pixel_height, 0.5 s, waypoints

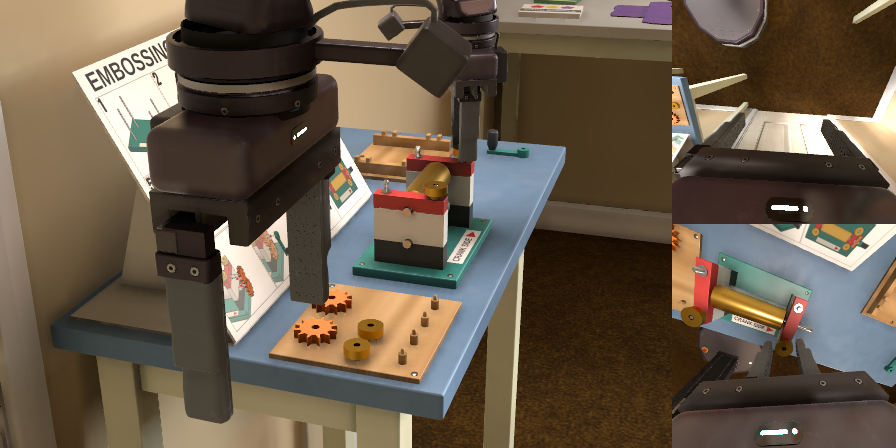R 142 369 1107, 0 100 0, -8 0 100, 33. L -42 241 435, 0 100 0, -36 0 -93, 110. Base. Camera 484, -1 39 92, 100 2 0

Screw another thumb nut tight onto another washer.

R463144115499375500500 L263330243500500500500 B500500500
